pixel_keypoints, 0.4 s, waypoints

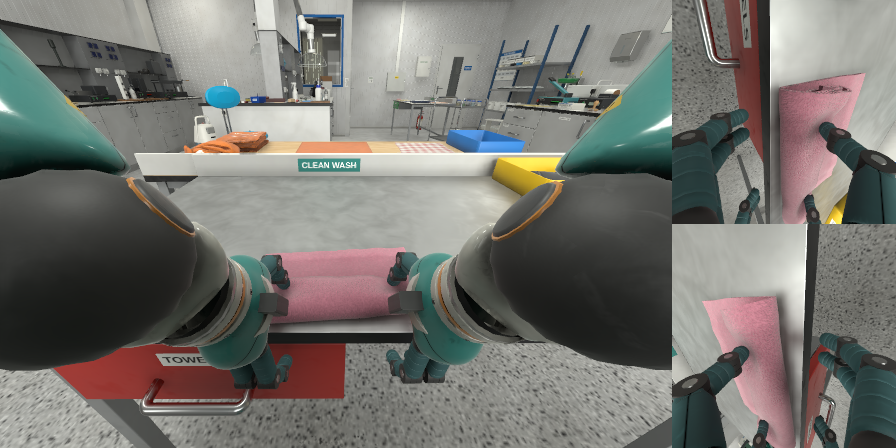R 82 119 304, -10 44 89, 0 90 -44, 78, tips 0 -48 146, 12 47 147, -12 47 147. L -73 123 300, 10 46 88, -1 -89 46, 78, tips 0 48 145, 12 -47 147, -12 -47 147. Base. Head 0 30. Camera 1064, 0 -87 -50

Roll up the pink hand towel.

R621661405562607429567700481t500515500i500485500m500485500 L386663411442611433436706487t500486500i500516500m500515500 B500500500 E500503
